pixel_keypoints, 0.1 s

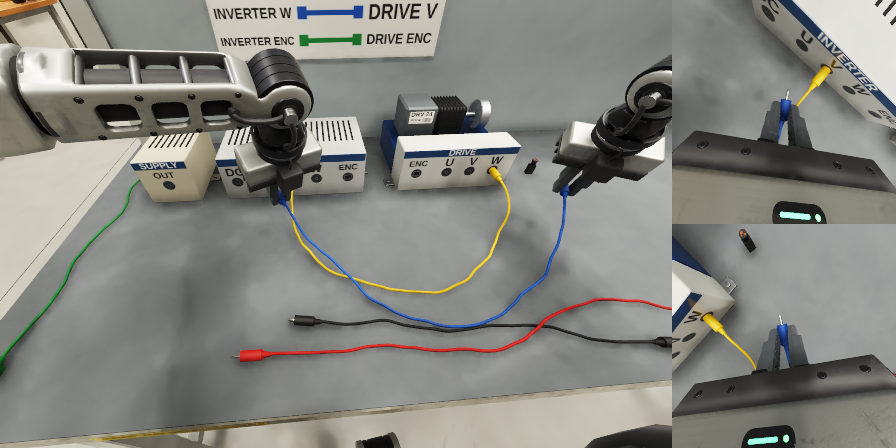R 416 -68 496, 16 43 89, 89 32 -31, 12. L -97 -50 478, -18 44 88, 86 -37 36, 12. Base. Head -11 46. Camera 388, 0 -70 -72

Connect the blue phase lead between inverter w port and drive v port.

R756365525702433517713435529 L447379524455446516444450529 B500500500
